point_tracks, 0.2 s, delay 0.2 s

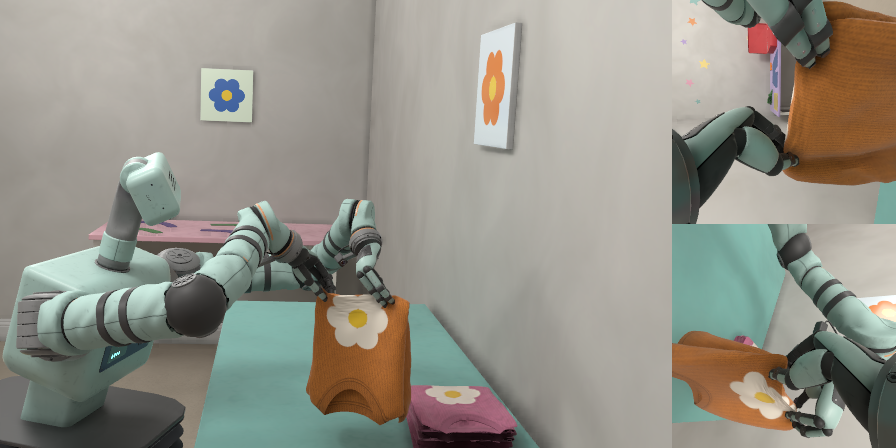R -20 136 1470, 55 84 -1, 34 -21 92, 0, tips 18 37 104, 13 51 104, 3 42 107. L 94 144 1435, 52 84 -16, 32 -1 95, 1, tips 11 -26 104, 18 -40 105, 3 -40 107. Base. Camera 656, 4 -99 -14
0: (291.0, 241.4, 1.471)
1: (323.0, 295.0, 1.460)
2: (326.6, 291.9, 1.479)
3: (0.018, 0.037, 0.104)
4: (0.013, 0.051, 0.104)
5: (0.003, 0.042, 0.107)
10: (351.4, 245.9, 1.455)
11: (386.1, 298.9, 1.445)
12: (383.3, 300.1, 1.425)
13: (0.011, -0.026, 0.104)
14: (0.018, -0.040, 0.105)
15: (0.003, -0.040, 0.107)
base: (0.000, 0.000, 0.000)

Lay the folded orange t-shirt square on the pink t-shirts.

0: (293.6, 240.8, 1.469)
1: (326.1, 294.2, 1.459)
2: (329.6, 291.1, 1.477)
3: (0.018, 0.069, 0.083)
4: (0.017, 0.032, 0.095)
5: (0.005, 0.026, 0.097)
10: (354.3, 246.0, 1.455)
11: (389.8, 298.6, 1.445)
12: (387.2, 299.7, 1.426)
13: (0.017, -0.063, 0.085)
14: (0.013, -0.015, 0.089)
15: (0.005, -0.025, 0.097)
